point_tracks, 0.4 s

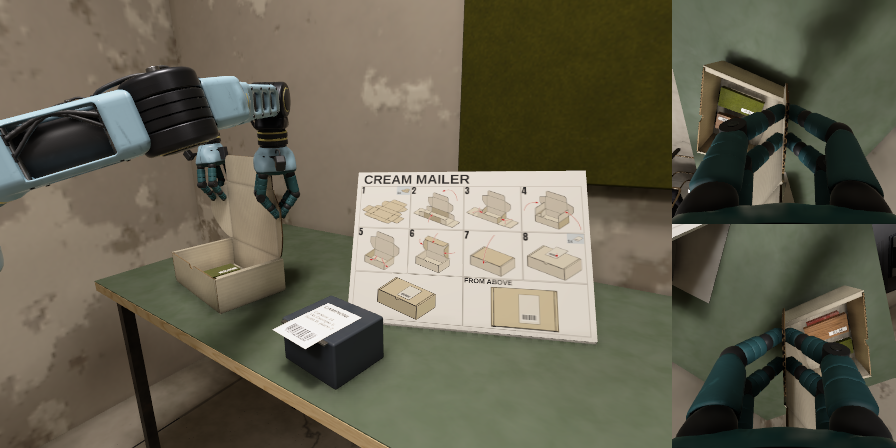R -123 -31 825, 2 94 34, -95 12 -27, 0, tips 19 -6 131, 19 6 131, -19 7 131, -19 -6 130. L -308 -77 1034, 12 97 22, 42 -25 87, 0, tips 18 8 130, 19 -4 130, -19 -6 131, -19 6 130. Base. Camera 374, -4 -97 -26
0: (272.8, 151.5, 0.784)
1: (281.7, 207.9, 0.827)
2: (272.3, 209.0, 0.822)
3: (0.019, -0.006, 0.131)
4: (0.019, 0.006, 0.131)
5: (-0.019, 0.007, 0.131)
6: (-0.019, -0.006, 0.130)
10: (209.7, 148.3, 1.007)
11: (221.1, 193.4, 1.043)
12: (215.9, 194.8, 1.025)
13: (0.018, 0.008, 0.130)
14: (0.019, -0.004, 0.130)
15: (-0.019, -0.006, 0.131)
16: (-0.019, 0.006, 0.130)
base: (0.000, 0.000, 0.000)

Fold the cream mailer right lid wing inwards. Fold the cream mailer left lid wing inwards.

0: (265.7, 152.0, 0.783)
1: (276.5, 208.7, 0.823)
2: (267.0, 209.0, 0.824)
3: (0.019, 0.019, 0.116)
4: (0.019, -0.029, 0.104)
5: (-0.019, -0.027, 0.105)
6: (-0.019, 0.027, 0.105)
10: (206.3, 148.8, 0.992)
11: (217.5, 194.2, 1.032)
12: (214.7, 195.7, 1.013)
13: (0.019, -0.014, 0.116)
14: (0.019, 0.026, 0.106)
15: (-0.019, 0.029, 0.104)
16: (-0.019, -0.028, 0.105)
